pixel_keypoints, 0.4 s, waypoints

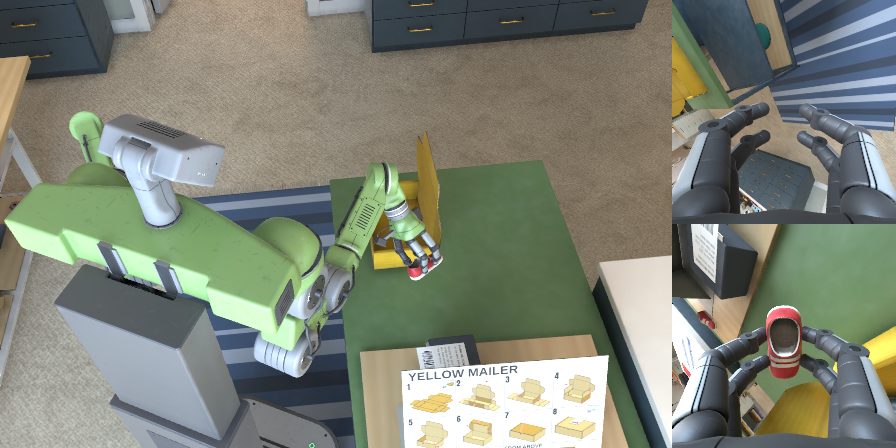R 219 97 1724, 44 81 39, -51 -13 85, 31, tips 19 -23 146, 18 24 146, -18 25 146, -18 -24 146. L -493 -140 1947, 61 44 66, -77 13 62, 33, tips 18 24 146, 18 -24 147, -18 -24 146, -18 24 146. Base. Camera 2350, -5 -63 -78

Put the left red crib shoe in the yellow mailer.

R557458526568517546562505536t500509497i500486496m500486496r500513496 L293393500322427499331422502i500499500m500500500r500500500 B500500500
